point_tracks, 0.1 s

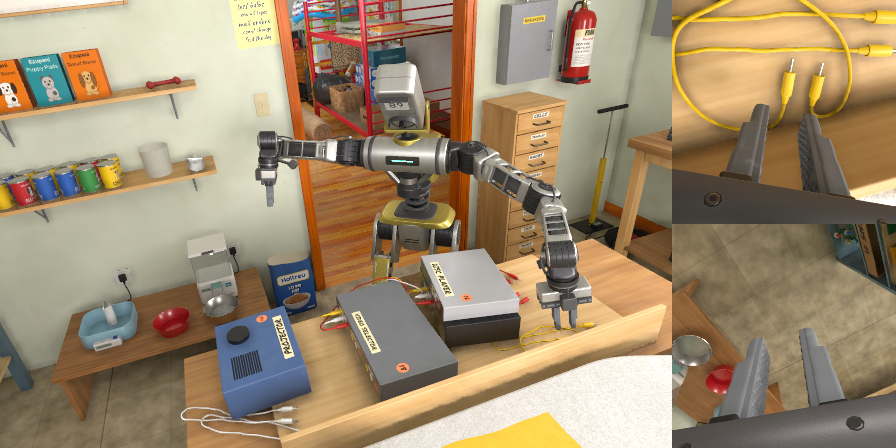R -224 -77 1536, -1 94 35, 6 35 -94, 25. L 572 247 1122, 27 85 45, 96 -19 -22, 24. Base. Camera 897, -10 -88 -47
0: (268.0, 166.0, 1.495)
1: (269.9, 198.5, 1.557)
2: (269.0, 202.4, 1.516)
10: (561.8, 283.8, 1.069)
11: (573.3, 320.7, 1.117)
12: (554.6, 323.2, 1.127)
base: (0.000, 0.000, 0.000)

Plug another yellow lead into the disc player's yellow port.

0: (268.0, 165.8, 1.495)
1: (269.9, 198.3, 1.557)
2: (269.0, 202.2, 1.515)
10: (563.0, 286.9, 1.064)
11: (574.4, 323.2, 1.115)
12: (556.1, 326.7, 1.121)
